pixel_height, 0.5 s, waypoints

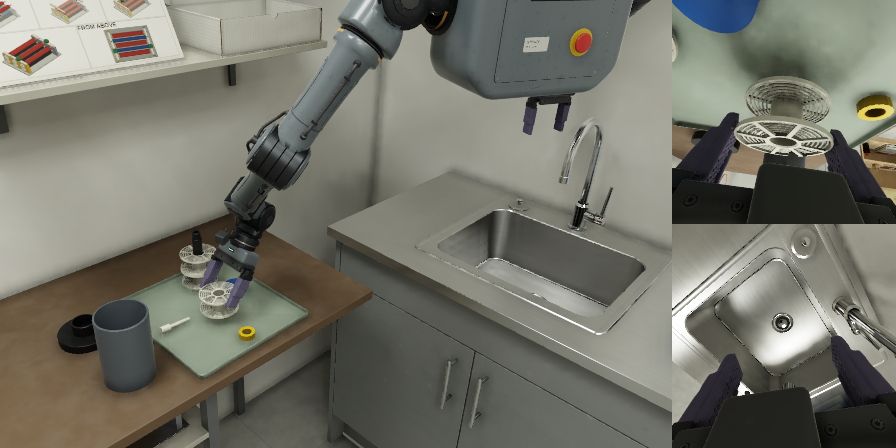R 587 517 1561, 0 100 0, 93 0 37, 94. L -243 820 1163, -40 82 -41, 72 0 -70, 90. Base. Camera 888, 2 47 88, 100 -4 0

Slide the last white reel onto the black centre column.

R543127371 L198210229500500500495
